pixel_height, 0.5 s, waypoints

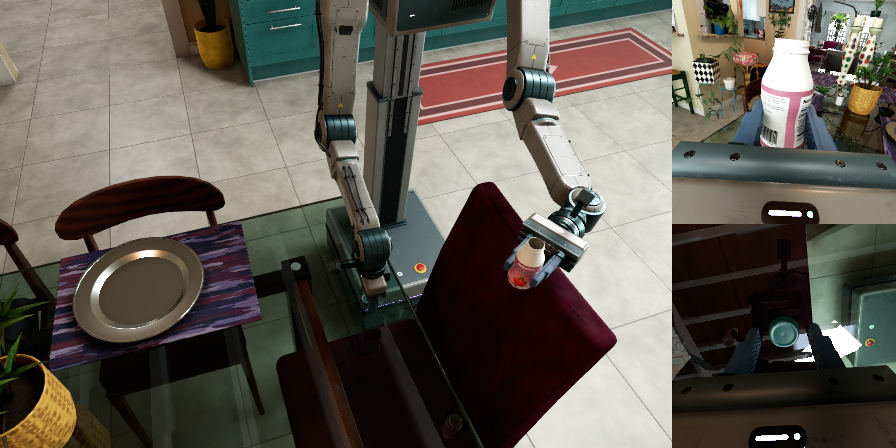R 76 1046 698, 0 100 0, -23 0 97, 52. L 322 683 510, -72 0 -69, -69 0 72, 41. Camera 1058, -1 74 67, 100 1 0

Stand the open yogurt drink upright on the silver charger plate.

R398270180496527483522 L522269375500500500496
